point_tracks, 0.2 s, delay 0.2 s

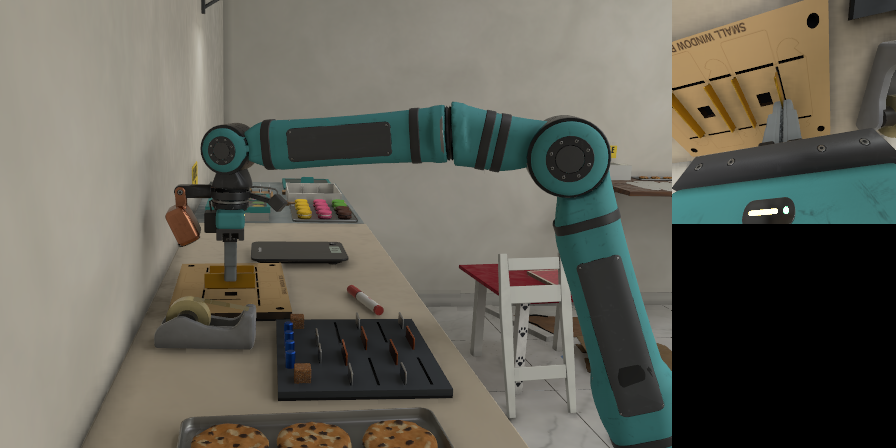R -188 88 1213, -3 98 20, 14 21 -97, 2. Base. Camera 404, 3 -98 -20
0: (229.7, 206.4, 1.188)
1: (229.6, 270.8, 1.224)
2: (229.4, 274.3, 1.202)
base: (0.000, 0.000, 0.000)

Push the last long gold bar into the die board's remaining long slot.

0: (230.1, 212.7, 1.191)
1: (230.0, 277.0, 1.225)
2: (229.9, 280.2, 1.206)
